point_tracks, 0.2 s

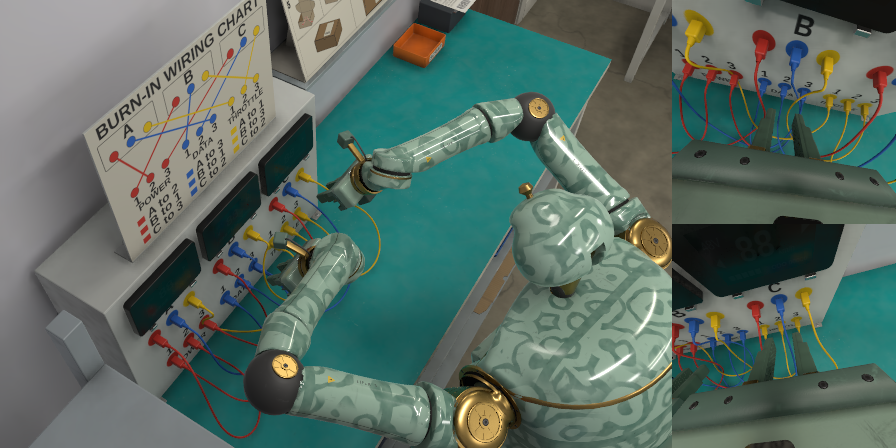R -16 -66 1482, -57 17 81, 54 -66 52, 25. L -113 99 1428, -57 18 80, 53 -67 53, 25. Base. Camera 1369, 0 -62 -78
0: (361.9, 178.2, 1.385)
1: (320.9, 198.0, 1.470)
2: (332.9, 184.1, 1.493)
10: (310.7, 265.0, 1.332)
11: (284.0, 265.2, 1.440)
12: (271.2, 281.1, 1.417)
base: (0.000, 0.000, 0.000)

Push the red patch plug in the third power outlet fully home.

0: (375.1, 182.1, 1.370)
1: (333.3, 202.1, 1.455)
2: (345.2, 188.0, 1.479)
10: (322.3, 260.4, 1.298)
11: (294.2, 261.3, 1.406)
12: (281.2, 277.6, 1.382)
